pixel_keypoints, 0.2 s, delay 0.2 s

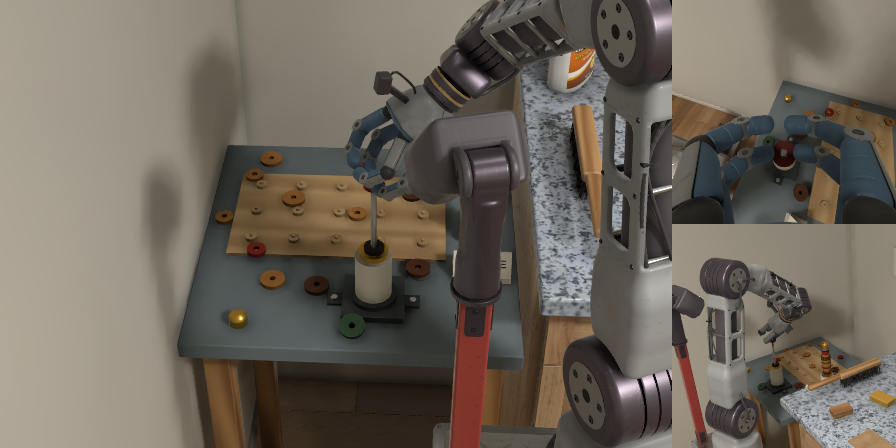R 31 -60 1476, -67 67 31, -27 -61 74, 9, tips 18 -17 129, 18 8 128, -18 17 131, -18 -19 131. Camera 1118, -2 -77 -64

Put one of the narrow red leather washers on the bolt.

R584381521526481522520465520t500500500i500500500m500491496r500509496
